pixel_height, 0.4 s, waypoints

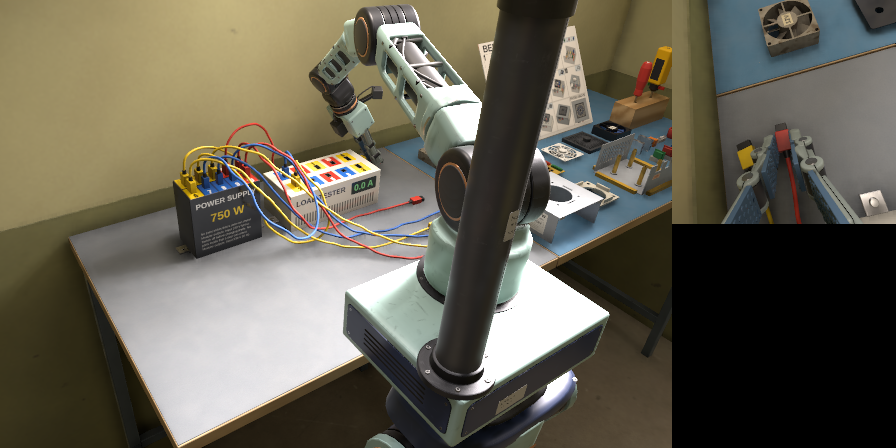R 120 677 1335, 43 85 30, 56 1 -83, 15. Base. Camera 717, 2 55 83, 100 -4 0

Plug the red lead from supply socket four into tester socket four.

R361129132469500546485 B500500500
